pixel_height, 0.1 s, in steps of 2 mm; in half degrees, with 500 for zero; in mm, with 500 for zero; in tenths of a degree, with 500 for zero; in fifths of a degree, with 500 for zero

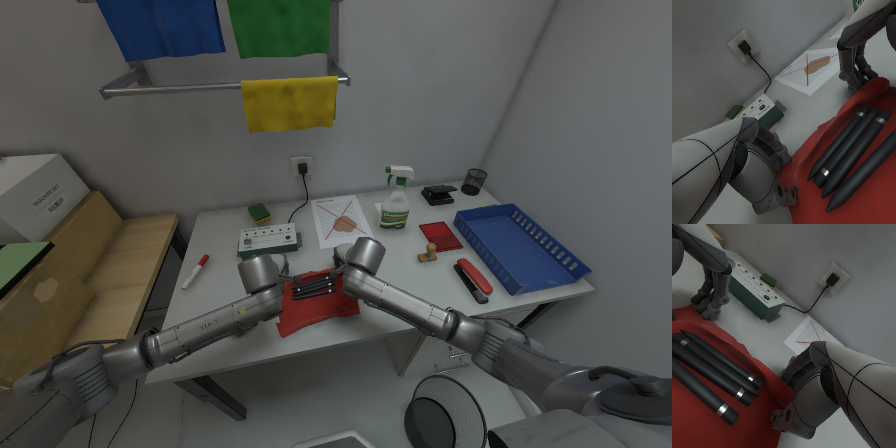R 23 666 480, 0 100 0, -34 0 94, 30, tips 15 27 134, 25 74 135, 7 74 135, -11 74 132. L -168 665 440, 0 100 0, 7 0 -100, 29, tips 15 -28 134, 25 -74 135, 7 -73 135, -11 -75 132. Base. Head -11 43. Camera 1412, 0 68 73, 100 0 0

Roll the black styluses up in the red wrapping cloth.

R342272371500500500501t500500500m500500500 L282282373500500500501t500500500i500500500m500499500 B500500500
